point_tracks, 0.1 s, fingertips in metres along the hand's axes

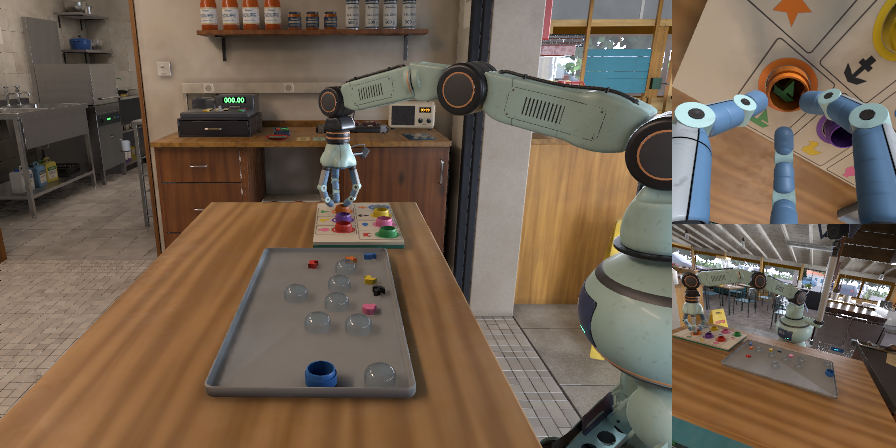R 5 -62 1342, 0 95 30, 15 29 -94, 31, tips 0 -24 147, 20 12 147, -20 11 146. Base. Camera 389, -1 -96 -30
0: (337.1, 153.3, 1.307)
1: (335.4, 196.7, 1.366)
2: (338.5, 201.6, 1.318)
3 thumb: (0.000, -0.024, 0.147)
4 index: (0.020, 0.012, 0.147)
5 middle: (-0.020, 0.011, 0.146)
base: (0.000, 0.000, 0.000)

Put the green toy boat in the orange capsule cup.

0: (338.2, 153.2, 1.309)
1: (336.6, 196.5, 1.369)
2: (339.7, 201.4, 1.320)
5 middle: (-0.020, 0.012, 0.146)
